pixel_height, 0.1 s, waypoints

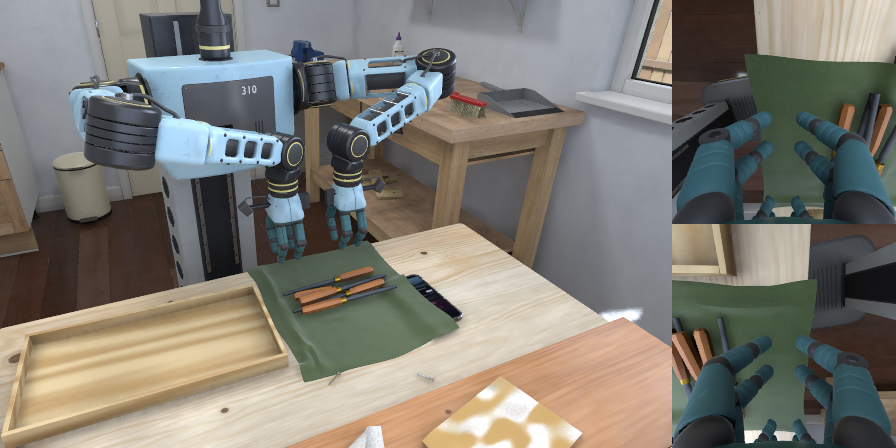R -100 508 843, 0 100 0, -41 0 91, 24, tips 19 -20 131, 19 20 131, -19 20 131, -19 -20 131. L 28 509 901, 0 100 0, 41 0 -91, 24, tips 19 20 131, 19 -20 131, -19 -20 131, -19 20 131. Base. Camera 561, 1 47 88, 100 -1 0

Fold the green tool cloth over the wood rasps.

R285258028499500500503t500499500i500502500m500501500r500498500 L344246027500501500502t500501500i500499500m500498500r500502500 B501500500
